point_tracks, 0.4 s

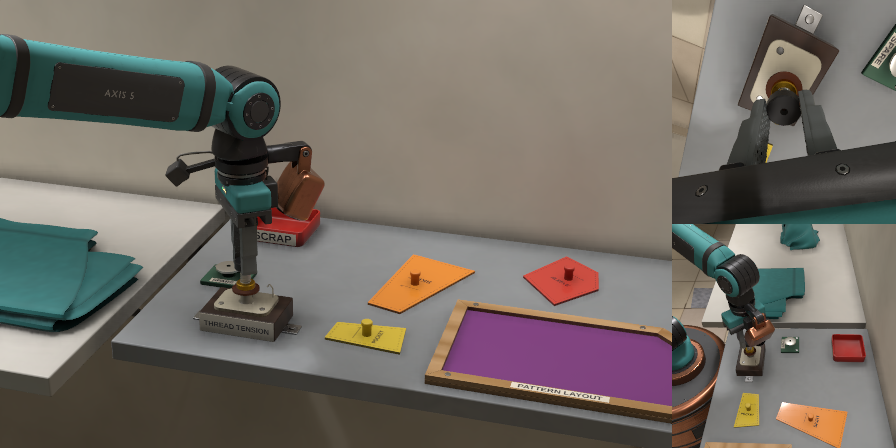R -124 49 1526, 0 92 40, -36 -38 86, 27. Camera 758, 0 -92 -40
0: (240.9, 177.0, 1.478)
1: (248.8, 266.2, 1.506)
2: (238.9, 252.2, 1.547)

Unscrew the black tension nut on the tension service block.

0: (241.8, 176.2, 1.478)
1: (259.1, 260.3, 1.521)
2: (229.9, 256.4, 1.532)
